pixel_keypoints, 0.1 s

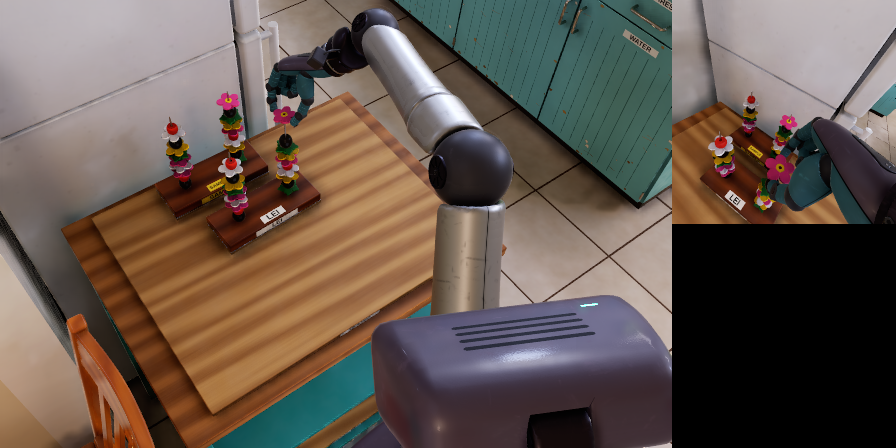R -93 -201 1227, -29 76 59, -77 -55 33, 22, tips 15 20 124, 15 70 125, 6 44 66, -10 41 59, -21 40 54. Base. Camera 1141, 2 -59 -81

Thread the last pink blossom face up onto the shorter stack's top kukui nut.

R464246505453341506442330502t500506499i501496499m500500500r500500500l501500501
